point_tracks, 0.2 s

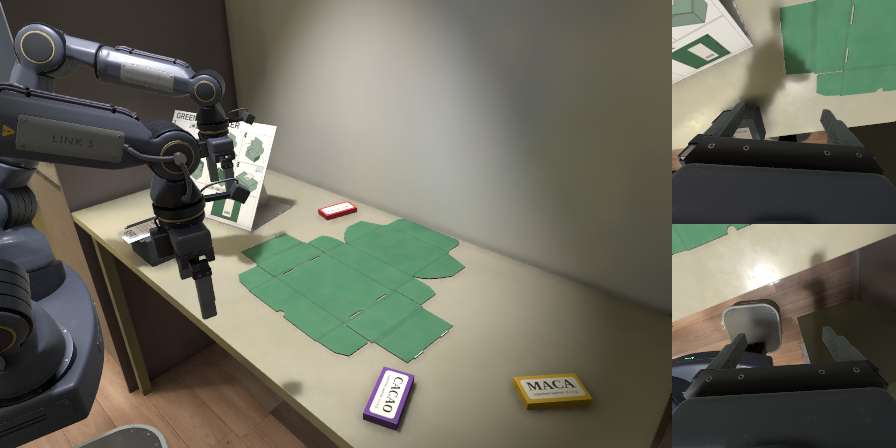R -216 100 695, 2 89 46, 52 38 -76, 110. L -270 -94 1068, 2 89 46, 52 38 -76, 110. Base. Camera 599, -2 -89 -46
0: (181.5, 218.9, 0.640)
1: (184.2, 268.6, 0.745)
2: (208.6, 310.4, 0.646)
10: (213.7, 133.9, 1.013)
11: (230.7, 192.4, 1.019)
12: (212.5, 175.0, 1.118)
base: (0.000, 0.000, 0.000)

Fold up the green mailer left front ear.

0: (181.3, 218.8, 0.639)
1: (184.0, 268.6, 0.744)
2: (208.3, 310.4, 0.645)
10: (213.6, 133.8, 1.012)
11: (230.5, 192.4, 1.018)
12: (212.3, 175.0, 1.117)
